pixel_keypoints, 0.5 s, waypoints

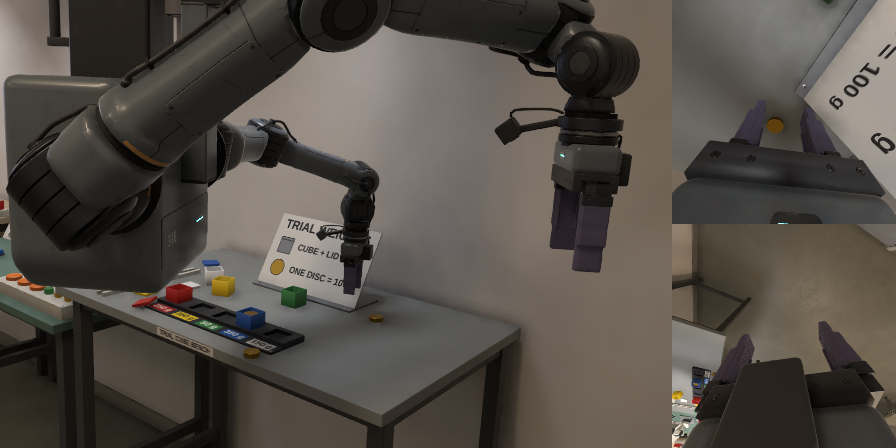R 276 29 785, -5 98 20, -7 20 -98, 94. L 42 162 1756, -5 98 21, 29 -18 94, 50. Base. Camera 595, 5 -98 -20

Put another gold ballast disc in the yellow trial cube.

R748382500 L543537488543600488537611488 B500500500
